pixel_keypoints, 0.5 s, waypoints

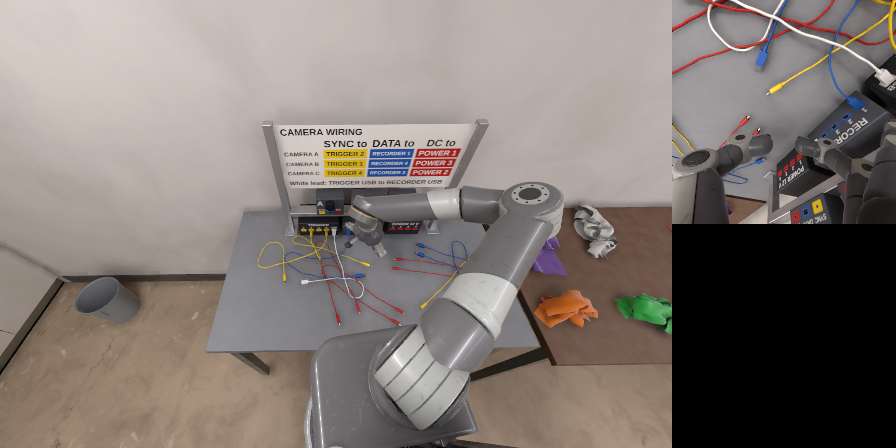R 141 79 1012, 19 43 88, -53 -71 46, 26, tips 0 -26 158, 30 125 157, 0 23 160, -30 125 157. Base. Camera 989, 0 -62 -79

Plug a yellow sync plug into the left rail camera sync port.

R518512528529537511530527508t500500500i500501500m500500500r500500501 B500500500
